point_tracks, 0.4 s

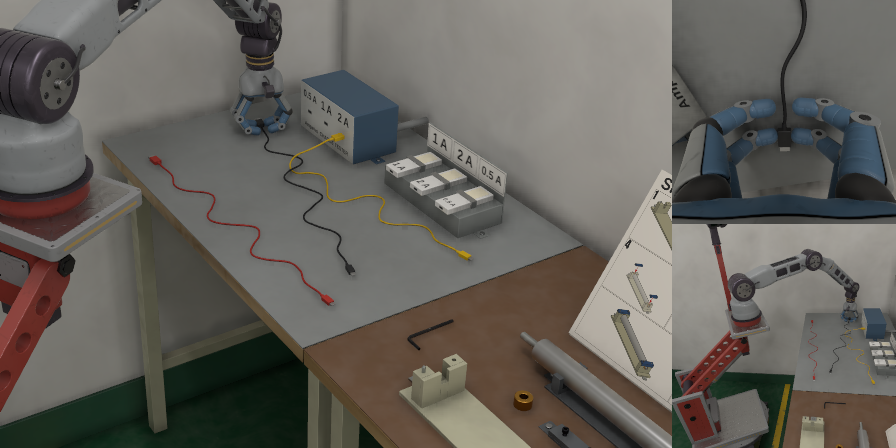R -159 -202 2426, 0 87 49, -95 16 -27, 16, tips 18 -15 131, 18 16 131, -18 15 130, -18 -15 131. Base. Camera 1096, 2 -85 -52
0: (259.6, 77.8, 2.367)
1: (269.4, 128.5, 2.431)
2: (253.5, 130.7, 2.421)
3: (0.018, -0.015, 0.131)
4: (0.018, 0.016, 0.131)
5: (-0.018, 0.015, 0.130)
6: (-0.018, -0.015, 0.131)
base: (0.000, 0.000, 0.000)

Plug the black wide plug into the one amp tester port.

0: (259.4, 78.4, 2.368)
1: (266.6, 129.5, 2.430)
2: (256.0, 130.9, 2.423)
3: (0.018, -0.010, 0.131)
4: (0.018, 0.008, 0.131)
5: (-0.018, 0.015, 0.131)
6: (-0.018, -0.016, 0.130)
